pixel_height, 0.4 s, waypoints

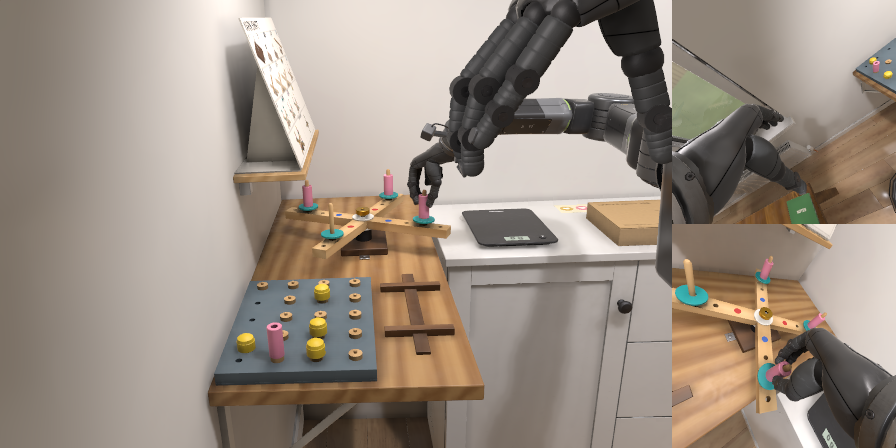R 178 395 1215, -7 100 -5, -57 0 82, 16, tips 15 30 124, 24 60 125, 7 61 125, -10 43 56, -22 42 51. L 138 83 347, 0 100 0, 100 0 -8, 96, tips 15 12 123, 21 -106 124, 4 -106 125, -13 -107 122, -28 -104 102. Base. Camera 526, -2 34 94, 100 5 0

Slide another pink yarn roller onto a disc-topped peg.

R423199131500500500485t501514496i498492498m500493497r500499499l500500500 L564146443 B500500500
